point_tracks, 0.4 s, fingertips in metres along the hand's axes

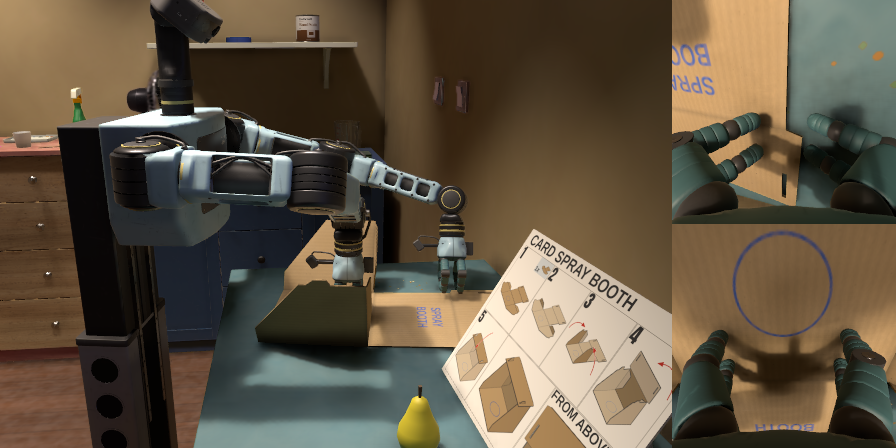R 29 189 1269, 2 96 28, 10 -28 95, 112, tips 18 -66 131, 19 67 131, -19 67 131, -19 -66 131. L 270 164 1372, -3 100 -3, 11 4 99, 41, tips 19 28 112, 19 -29 113, -19 -29 113, -19 28 113. Base. Camera 552, -1 -96 -28
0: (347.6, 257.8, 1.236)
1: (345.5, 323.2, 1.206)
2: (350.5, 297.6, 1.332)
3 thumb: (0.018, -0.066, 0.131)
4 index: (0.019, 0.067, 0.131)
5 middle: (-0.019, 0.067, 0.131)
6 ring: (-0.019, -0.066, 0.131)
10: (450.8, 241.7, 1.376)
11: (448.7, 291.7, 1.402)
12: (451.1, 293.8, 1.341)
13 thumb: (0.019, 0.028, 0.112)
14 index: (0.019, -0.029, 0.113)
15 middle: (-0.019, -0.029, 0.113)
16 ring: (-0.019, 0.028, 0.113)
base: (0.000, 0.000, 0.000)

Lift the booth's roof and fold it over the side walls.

0: (347.7, 263.9, 1.240)
1: (345.8, 328.2, 1.214)
2: (350.3, 304.4, 1.331)
3 thumb: (0.018, -0.061, 0.134)
4 index: (0.019, 0.060, 0.133)
5 middle: (-0.019, 0.063, 0.133)
6 ring: (-0.019, -0.061, 0.133)
10: (452.1, 242.5, 1.369)
11: (449.9, 293.4, 1.389)
12: (452.4, 294.4, 1.329)
13 thumb: (0.019, 0.029, 0.112)
14 index: (0.019, -0.029, 0.114)
15 middle: (-0.019, -0.029, 0.114)
16 ring: (-0.019, 0.028, 0.112)
